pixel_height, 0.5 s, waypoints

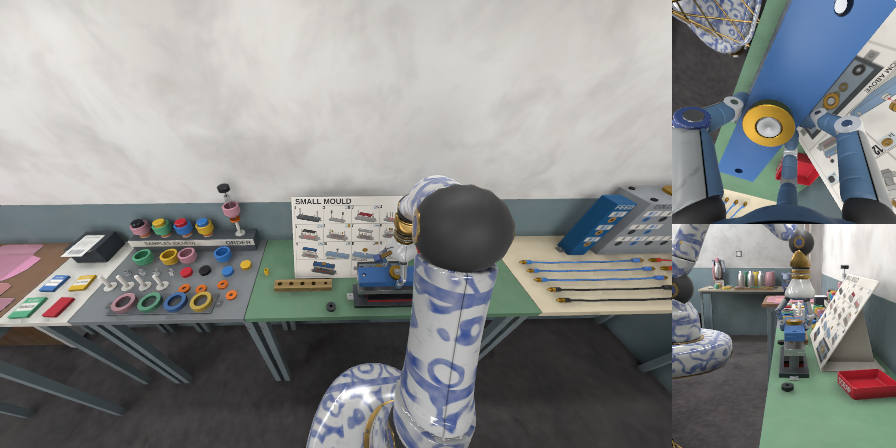R 191 585 453, 0 100 -1, -2 1 100, 45, tips 0 -49 146, 13 18 142, -12 18 141. Base. Camera 702, 0 65 76, 100 0 0

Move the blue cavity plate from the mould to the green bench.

R397262158500500500485t500541487i481478483m518479484 B500500500
